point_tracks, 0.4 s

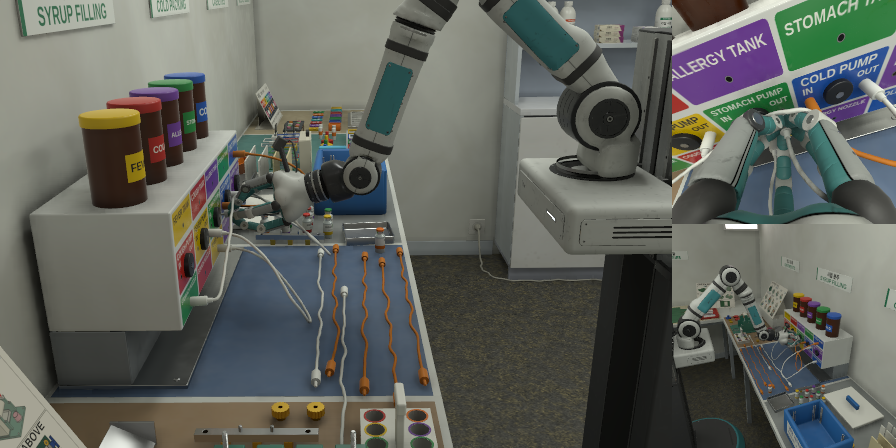R -189 -25 1287, -94 27 20, 34 75 57, 8, tips 0 -9 145, 10 -4 146, 9 10 146, -8 11 146, -11 -3 146. Base. Camera 1375, -2 -94 -33
0: (294.3, 192.1, 1.263)
1: (232.7, 204.1, 1.279)
2: (238.9, 215.4, 1.295)
3: (0.000, -0.009, 0.145)
4: (0.010, -0.004, 0.146)
5: (0.009, 0.010, 0.146)
6: (-0.008, 0.011, 0.146)
7: (-0.011, -0.003, 0.146)
base: (0.000, 0.000, 0.000)

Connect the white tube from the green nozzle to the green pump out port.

0: (285.1, 190.5, 1.264)
1: (222.1, 199.5, 1.277)
2: (231.4, 216.3, 1.300)
3: (0.000, 0.014, 0.128)
4: (-0.022, 0.007, 0.118)
5: (-0.014, -0.018, 0.118)
6: (0.013, -0.017, 0.118)
7: (0.024, 0.008, 0.117)
